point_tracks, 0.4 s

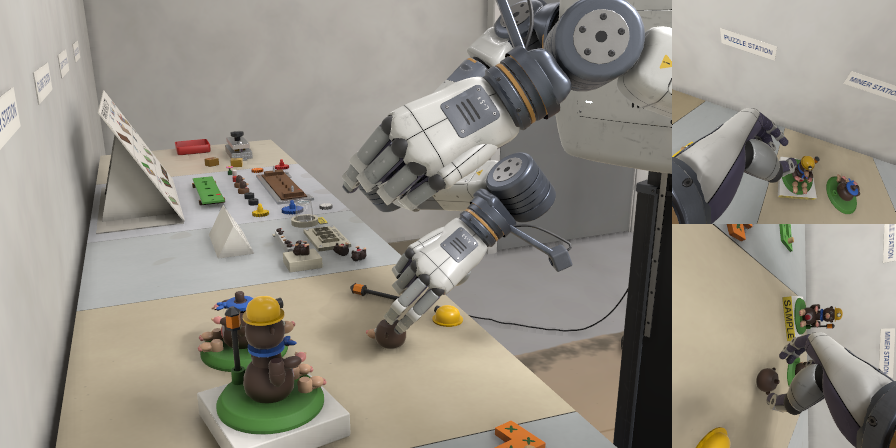R 104 119 950, -47 66 59, -58 27 -77, 58, tips 15 11 124, 24 83 125, 6 83 125, -10 40 66, -22 39 60. L 30 -43 646, -53 47 70, 68 -25 69, 11, tips 15 -28 125, 15 -66 125, 6 -44 74, -10 -40 66, -22 -39 59. Base. Camera 470, -4 -95 -31
0: (460.9, 254.4, 0.880)
1: (424.3, 299.8, 0.980)
2: (396.1, 320.7, 0.920)
3: (0.015, 0.011, 0.124)
4: (0.024, 0.083, 0.125)
5: (0.006, 0.083, 0.125)
6: (-0.010, 0.040, 0.066)
7: (-0.022, 0.039, 0.060)
10: (451.1, 99.6, 0.562)
11: (378.1, 172.9, 0.657)
12: (356.2, 179.9, 0.635)
13: (0.015, -0.028, 0.125)
14: (0.015, -0.066, 0.125)
15: (0.006, -0.044, 0.074)
16: (-0.010, -0.040, 0.066)
17: (-0.022, -0.039, 0.059)
base: (0.000, 0.000, 0.000)

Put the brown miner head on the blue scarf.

0: (450.6, 263.5, 0.892)
1: (415.7, 307.5, 0.992)
2: (387.3, 328.7, 0.933)
5: (0.006, 0.084, 0.125)
6: (-0.010, 0.040, 0.065)
7: (-0.021, 0.039, 0.060)
10: (451.2, 99.8, 0.562)
11: (378.1, 173.1, 0.657)
12: (356.4, 180.0, 0.635)
13: (0.015, -0.029, 0.125)
14: (0.015, -0.065, 0.125)
15: (0.006, -0.043, 0.074)
17: (-0.021, -0.039, 0.059)
